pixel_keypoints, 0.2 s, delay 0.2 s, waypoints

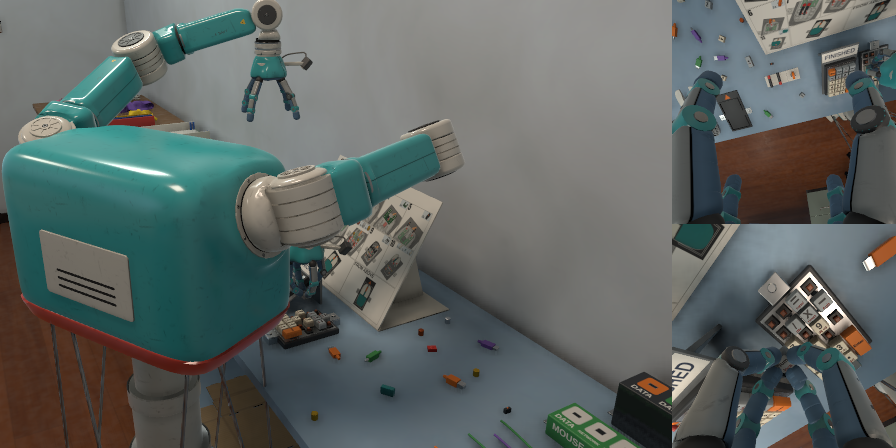R -65 139 1343, 0 93 37, -87 19 -46, 11, tips 0 -12 122, 13 0 123, 0 12 123, -11 0 123. L -152 -259 1460, -1 93 37, 86 19 -47, 126, tips 0 73 123, 73 0 123, 0 -73 123, -73 0 123. Base. Camera 702, 1 -93 -37

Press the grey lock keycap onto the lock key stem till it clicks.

R468519500473595498465598502t500506497i490500495m500490495r510500495 L432252500 B499500500
